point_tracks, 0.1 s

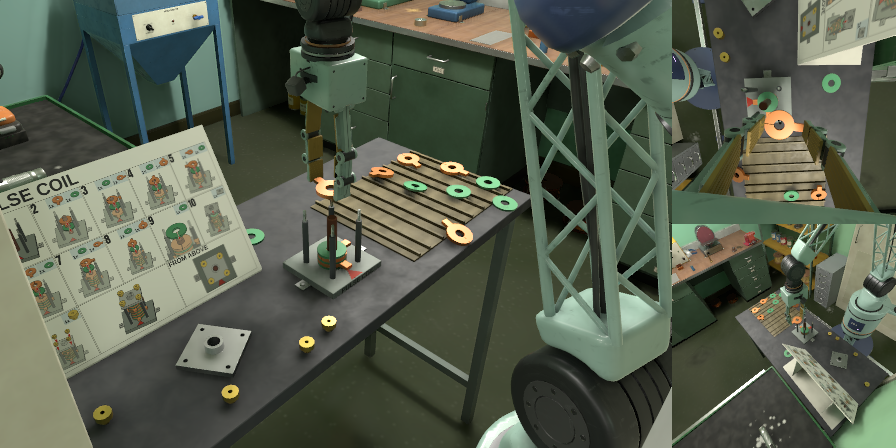R -15 -88 1078, -1 82 57, -59 -46 66, 74. Base. Camera 693, 0 -83 -55
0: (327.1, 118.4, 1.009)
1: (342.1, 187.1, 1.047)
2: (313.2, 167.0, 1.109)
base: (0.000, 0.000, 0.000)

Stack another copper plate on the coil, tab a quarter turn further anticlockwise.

0: (327.3, 128.0, 0.988)
1: (342.8, 195.9, 1.030)
2: (312.6, 178.9, 1.081)
